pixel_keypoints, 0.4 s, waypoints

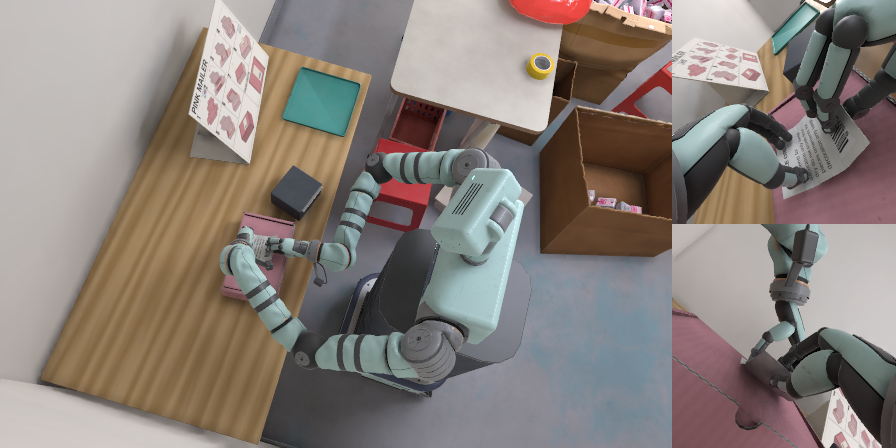R -186 72 1540, -78 8 63, -59 -45 -67, 0, tips 13 36 104, 18 46 105, 4 47 104. L -249 61 1553, -7 34 94, 4 94 -34, 36, tips 12 -15 105, 18 -64 106, 4 -62 105. Base. Camera 2380, 8 -35 -93

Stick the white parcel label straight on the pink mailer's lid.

R454526486437538499428532499t500491500i500507500m500507500 L409511504413548502413516504t500500499i500500499m500497502 B500500500
